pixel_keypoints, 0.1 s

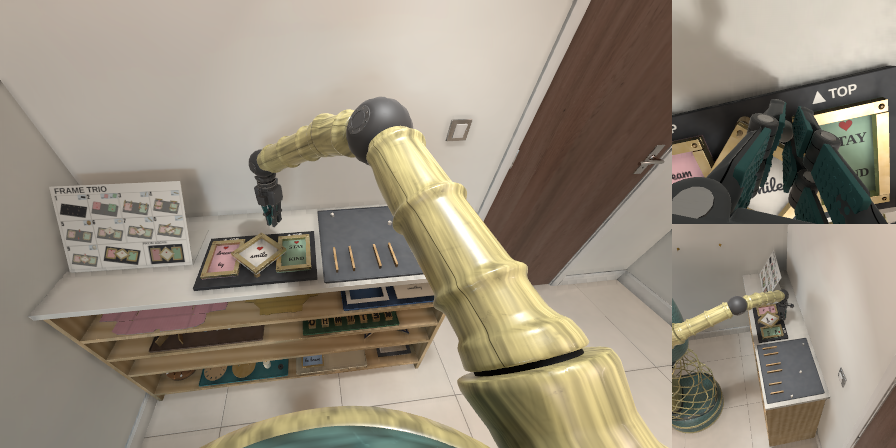R -235 -19 969, 0 76 65, 92 26 -30, 10. Base. Head -9 40. Camera 722, 0 -76 -65

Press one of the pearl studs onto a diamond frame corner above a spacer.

R419455489424495488428497491 B500500500 E500500
